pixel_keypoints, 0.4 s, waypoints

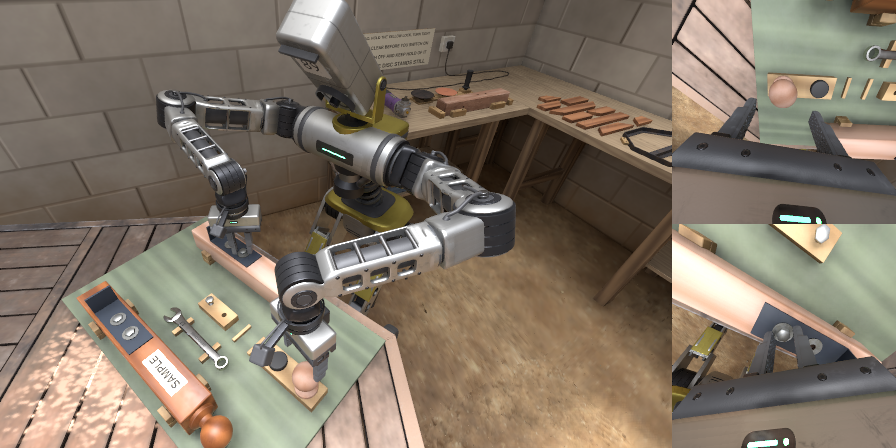R -234 60 847, -3 75 66, -100 3 -8, 26. L -56 232 598, -3 75 66, -66 -51 55, 74. Base. Camera 726, 3 -75 -66

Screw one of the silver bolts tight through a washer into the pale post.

R398479500410534499402535501 L465637500 B500500500
